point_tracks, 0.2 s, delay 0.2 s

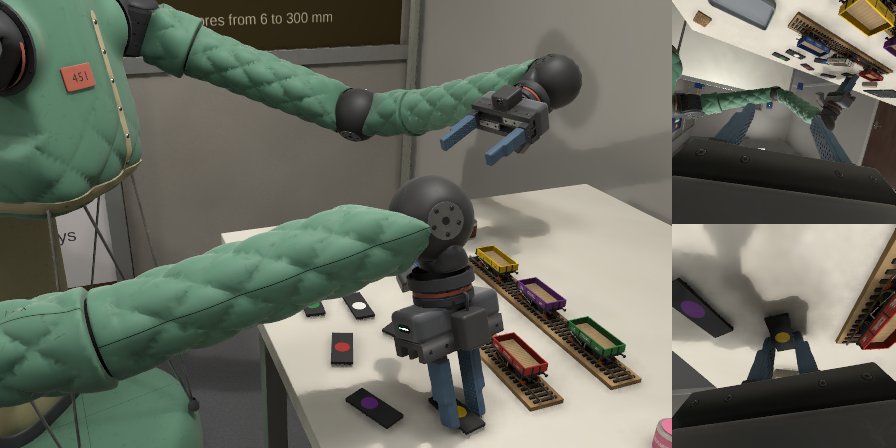R 134 197 680, 18 98 12, 83 -22 51, 27. L 201 -113 958, -73 57 -38, 62 33 -71, 78. Camera 471, 1 -91 -41
0: (443.1, 299.4, 0.665)
1: (444.8, 415.8, 0.668)
2: (476.9, 400.0, 0.691)
10: (518.6, 107.8, 1.003)
11: (494.9, 155.7, 0.923)
12: (444.6, 139.8, 0.993)

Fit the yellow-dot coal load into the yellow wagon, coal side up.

0: (444.0, 291.6, 0.663)
1: (447.0, 407.7, 0.666)
2: (476.4, 393.5, 0.688)
10: (518.5, 107.7, 1.003)
11: (494.8, 155.6, 0.923)
12: (444.5, 139.7, 0.993)
